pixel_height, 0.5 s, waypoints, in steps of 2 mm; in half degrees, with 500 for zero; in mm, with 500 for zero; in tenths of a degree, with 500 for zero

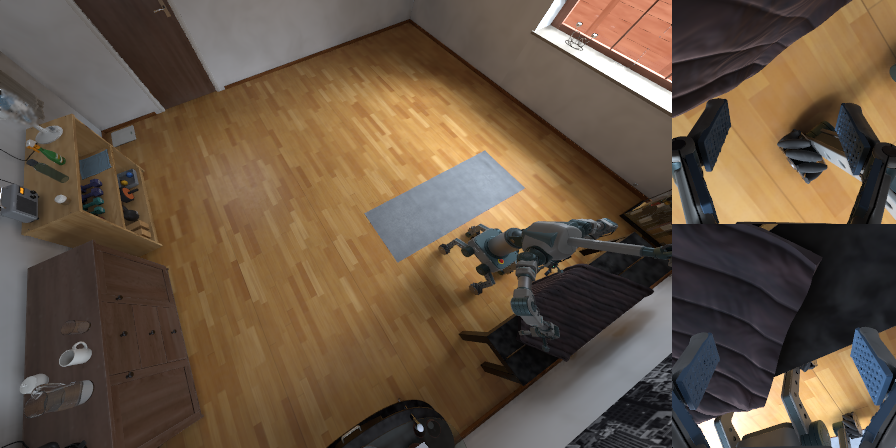R 1229 1702 -59, 11 99 -10, -99 11 2, 96. L 1648 1932 383, -23 82 -52, -97 -18 15, 79. Base. Camera 2246, -3 91 41, 100 3 0

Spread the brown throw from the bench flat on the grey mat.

R529333270502509499500 L539272139483516503500 B500500500
